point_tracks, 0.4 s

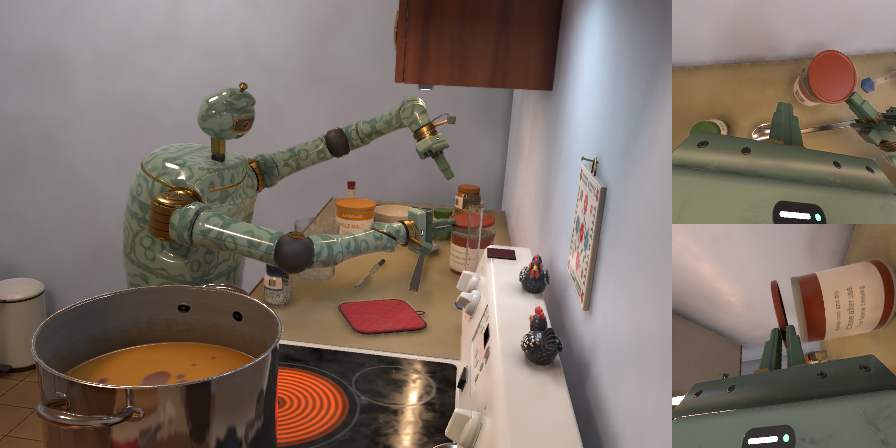R 303 3 1860, 89 -15 44, 1 96 29, 8. L 324 -141 2011, 48 87 -7, -50 21 -84, 0. Base. Camera 635, 4 -96 -27
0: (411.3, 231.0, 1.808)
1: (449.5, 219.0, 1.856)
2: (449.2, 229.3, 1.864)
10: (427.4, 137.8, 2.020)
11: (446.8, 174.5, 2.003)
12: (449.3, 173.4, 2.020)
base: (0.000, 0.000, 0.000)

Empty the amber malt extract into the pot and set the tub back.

0: (411.3, 231.0, 1.807)
1: (449.5, 220.5, 1.857)
2: (449.2, 227.7, 1.863)
10: (427.4, 137.8, 2.020)
11: (446.8, 174.5, 2.003)
12: (449.4, 173.5, 2.020)
